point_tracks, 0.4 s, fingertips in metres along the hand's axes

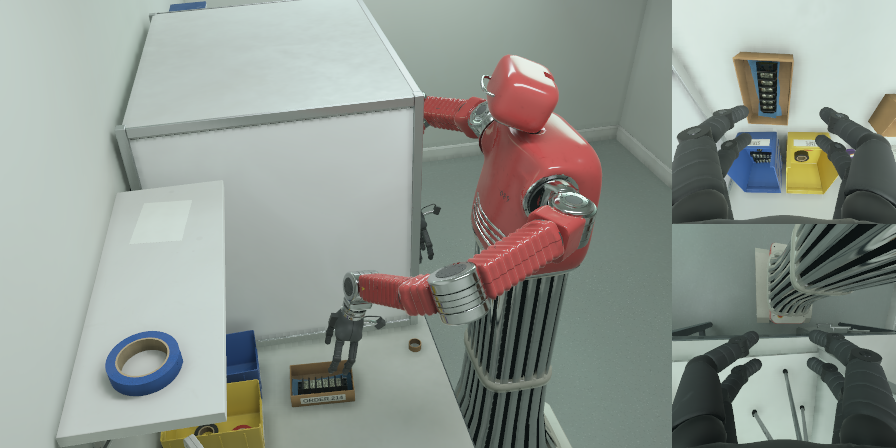R 262 89 1977, 26 89 38, 18 34 -92, 55, tips 19 -35 147, 18 36 147, -18 36 147, -18 -36 147. L 2 331 1619, -25 79 55, 10 59 -80, 79, tips 19 47 147, 18 -48 147, -18 -48 147, -18 47 147. Camera 1365, -5 -81 -58
0: (411.4, 217.4, 1.932)
1: (416.2, 247.2, 2.012)
2: (423.6, 256.7, 1.943)
3 thumb: (0.019, -0.035, 0.147)
4 index: (0.018, 0.036, 0.147)
5 middle: (-0.018, 0.036, 0.147)
6 ring: (-0.018, -0.036, 0.147)
10: (348.3, 320.0, 1.553)
11: (337.9, 368.8, 1.580)
12: (334.1, 339.2, 1.659)
13 thumb: (0.019, 0.047, 0.147)
14 index: (0.018, -0.048, 0.147)
15 middle: (-0.018, -0.048, 0.147)
16 ring: (-0.018, 0.047, 0.147)

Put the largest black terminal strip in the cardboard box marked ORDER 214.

done
